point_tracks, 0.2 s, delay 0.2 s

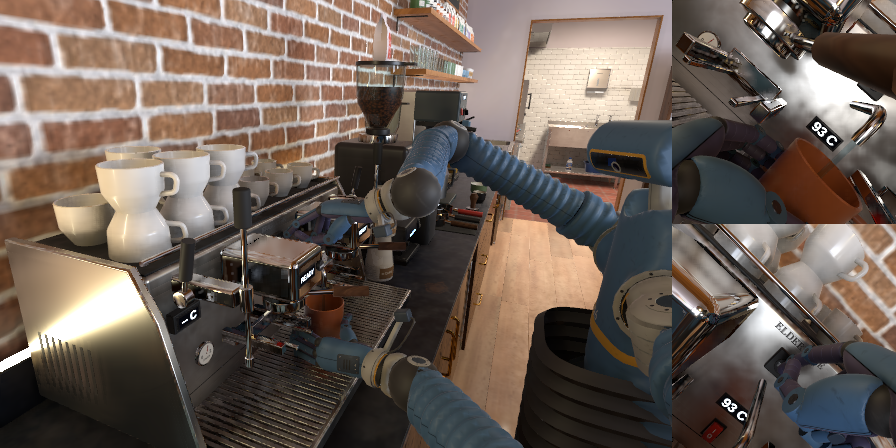R -38 65 837, -43 80 42, -81 -54 22, 0, tips 35 90 107, 29 113 143, 6 31 68, -9 28 61. L -20 195 854, -24 -26 94, 97 -5 24, 79, tips 15 7 143, 23 -87 142, 6 -87 142, -10 -88 138. Camera 496, 2 -95 -31
0: (342.4, 206.0, 0.787)
1: (319.9, 258.8, 0.835)
2: (311.8, 253.1, 0.839)
3: (0.035, 0.090, 0.107)
4: (0.029, 0.113, 0.143)
5: (0.006, 0.031, 0.068)
6: (-0.009, 0.028, 0.061)
10: (340.4, 352.2, 0.742)
11: (349.0, 317.3, 0.866)
12: (300.8, 322.6, 0.843)
13: (0.015, 0.007, 0.143)
14: (0.023, -0.087, 0.142)
15: (0.006, -0.087, 0.142)
16: (-0.010, -0.088, 0.138)

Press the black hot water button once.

0: (366.5, 202.9, 0.769)
1: (342.4, 257.2, 0.817)
2: (334.0, 251.4, 0.821)
4: (0.031, 0.121, 0.141)
5: (0.006, 0.030, 0.068)
10: (340.1, 352.3, 0.742)
11: (345.2, 317.8, 0.864)
12: (304.4, 322.3, 0.845)
13: (0.015, -0.006, 0.145)
14: (0.022, -0.079, 0.141)
15: (0.006, -0.082, 0.141)
16: (-0.010, -0.085, 0.138)
